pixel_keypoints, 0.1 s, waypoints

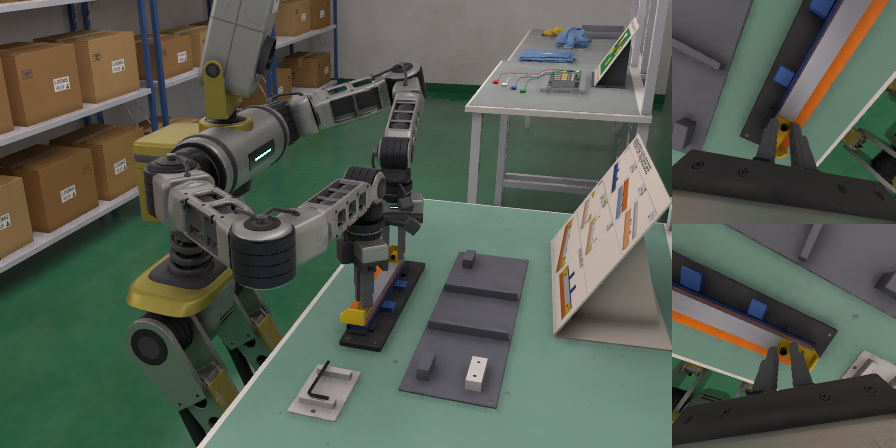R 49 130 1247, 2 93 37, 32 35 -88, 17. L 116 58 1422, 1 93 38, -100 -1 6, 17. Base. Camera 650, -1 -93 -38

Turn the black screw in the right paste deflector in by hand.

R527515500519603496534613504 L557457500548543494564538506 B500500500
